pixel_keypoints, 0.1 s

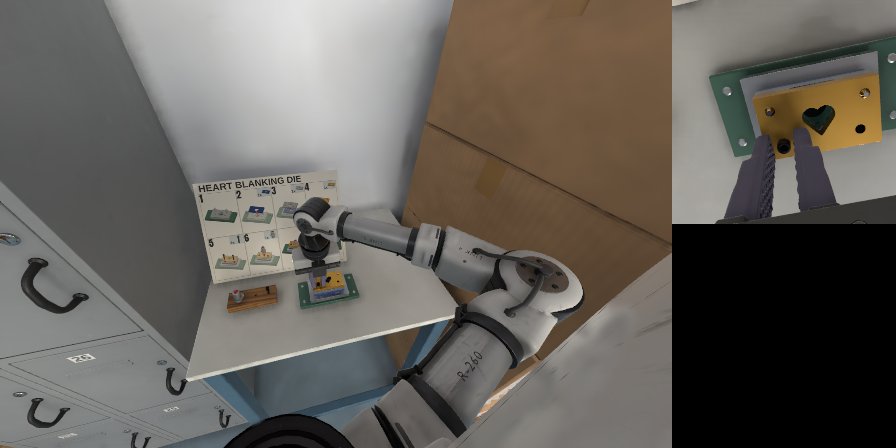R -49 157 610, 0 77 64, 97 -16 19, 16. Base. Camera 574, 0 -78 -63

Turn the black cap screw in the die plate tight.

R479539501476590490487579510 B500500500
